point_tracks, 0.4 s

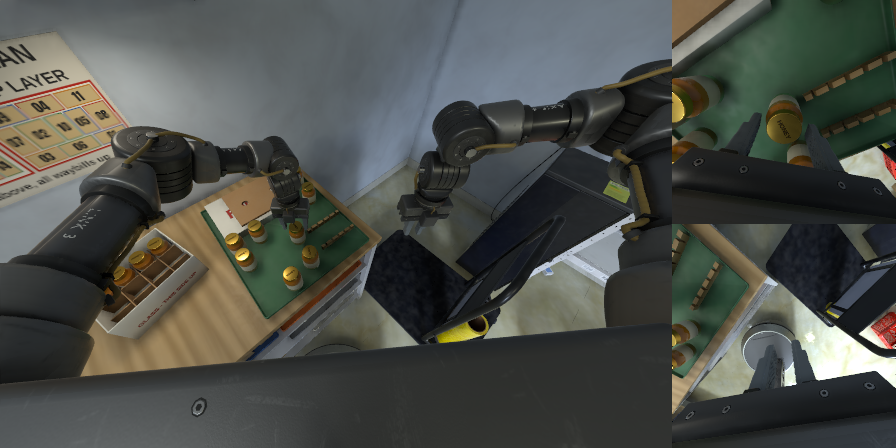R 207 15 607, 0 58 82, 100 -7 5, 22. L -140 6 771, 0 58 82, 100 2 -2, 62. Base. Head -5 55. Camera 727, 0 -57 -82
0: (426.5, 199.2, 0.509)
1: (404.0, 229.1, 0.606)
2: (419.1, 228.0, 0.608)
10: (288.4, 202.0, 0.673)
11: (306.1, 225.0, 0.770)
12: (282.5, 224.5, 0.772)
base: (0.000, 0.000, 0.000)
head: (-0.081, 0.959)

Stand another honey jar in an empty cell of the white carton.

0: (426.4, 199.2, 0.509)
1: (403.9, 229.1, 0.606)
2: (419.0, 228.1, 0.608)
10: (288.4, 202.5, 0.672)
11: (302.1, 225.2, 0.770)
12: (286.6, 224.7, 0.771)
